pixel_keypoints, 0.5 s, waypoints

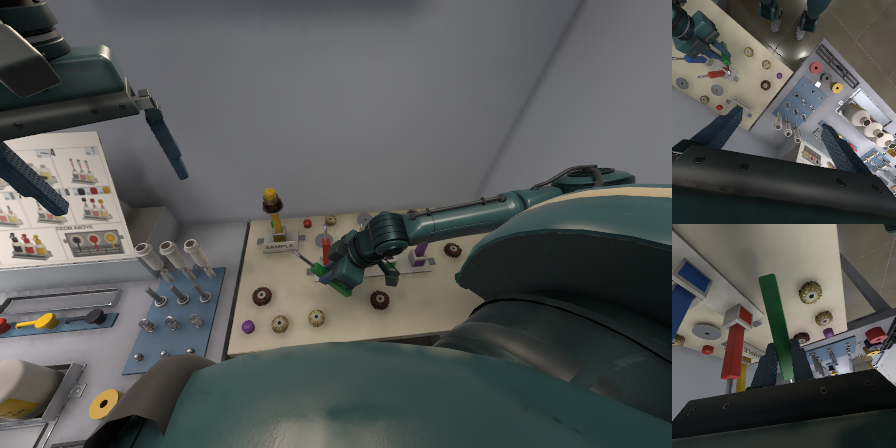R -22 117 572, -54 48 69, -21 72 -66, 19. L -242 -46 278, 0 68 73, -85 38 -35, 110. Base. Head -31 47. Camera 621, 0 -68 -73

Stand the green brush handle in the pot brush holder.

R557583469508564443504575465 L187252500 B500500500
